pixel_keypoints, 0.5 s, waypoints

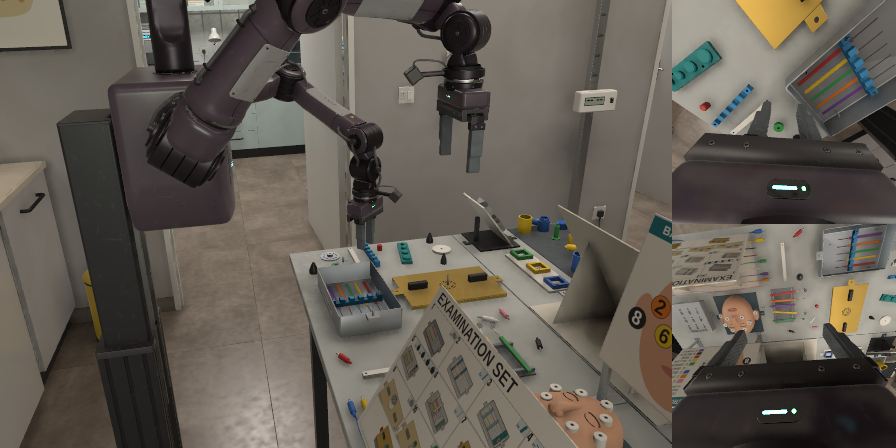R 216 -119 959, 3 93 38, -20 -36 91, 110. L 80 48 1466, 2 93 37, -56 32 -77, 36. Base. Camera 709, -3 -93 -38

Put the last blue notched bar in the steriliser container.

R626296499636414499606386499 L533452576524512585543508565 B500500500
